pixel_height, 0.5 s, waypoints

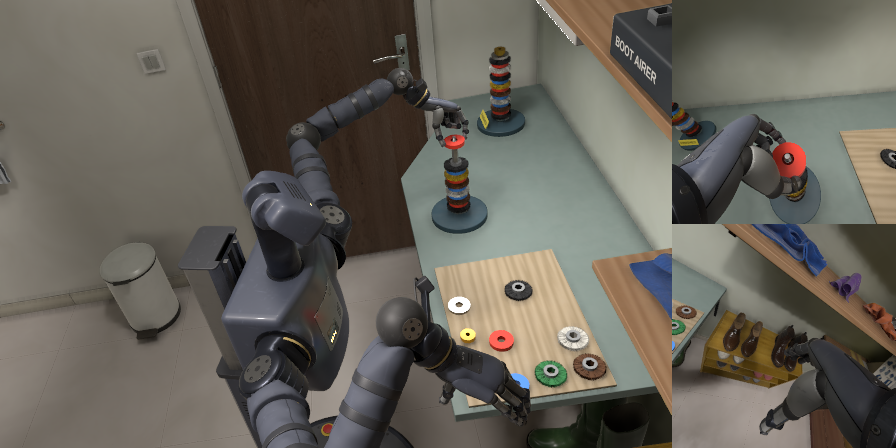R 79 869 590, 0 100 0, 98 0 -22, 96, tips 15 -12 123, 21 106 124, 4 106 125, -13 107 122, -28 104 102. L 164 976 1523, 14 88 -46, -94 -3 -34, 35, tips 15 -11 125, 15 -78 125, 6 -45 63, -10 -42 56, -22 -42 51. Camera 1256, -11 62 77, 98 18 0

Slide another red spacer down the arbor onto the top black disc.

R481400387 L455155221500500500485t501487499i501513498m500500500r500500501l500500500
